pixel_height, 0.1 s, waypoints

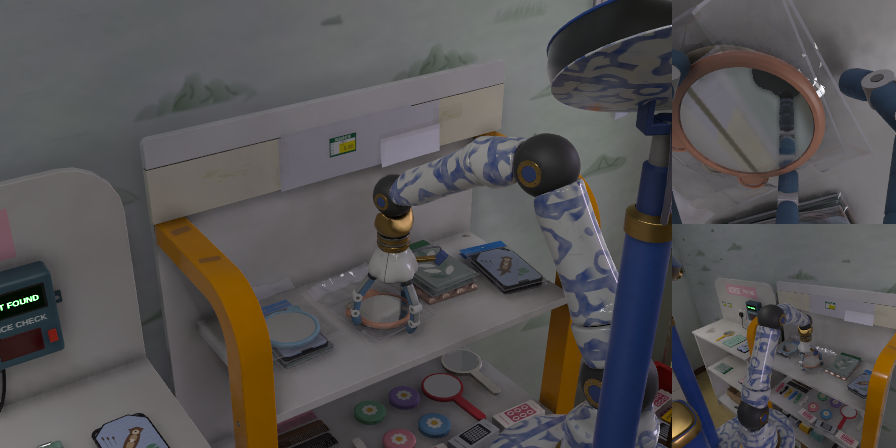R 91 923 1381, 0 100 2, -38 2 -92, 113, tips 0 -75 147, 43 25 148, -57 38 147. Base. Camera 950, -1 47 88, 100 2 0

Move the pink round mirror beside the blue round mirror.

R392310033500501500482t500515502i496497500m513483500 B500500500
